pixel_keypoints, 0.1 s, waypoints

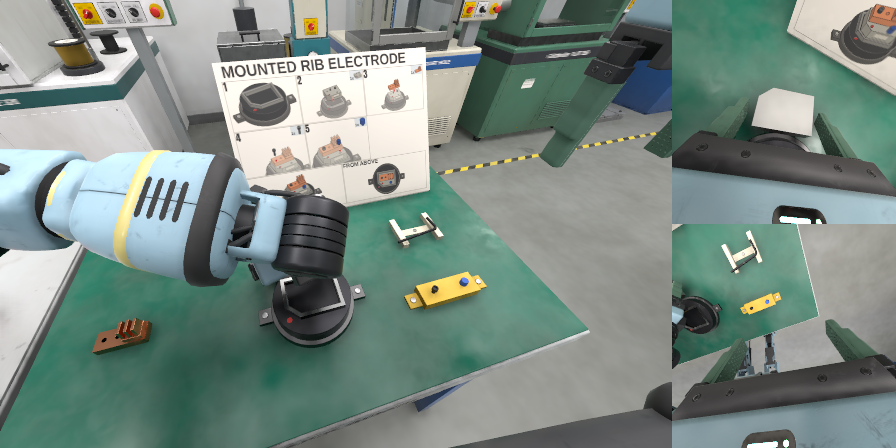R 268 -75 246, 0 69 72, 99 -10 11, 110. L -88 61 446, -31 22 92, 84 -39 37, 92. Base. Head -8 46. Camera 392, 0 -69 -72

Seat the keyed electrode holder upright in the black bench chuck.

R892134506713392504831377502 L460541508477533505420575506 B500500500 E503500
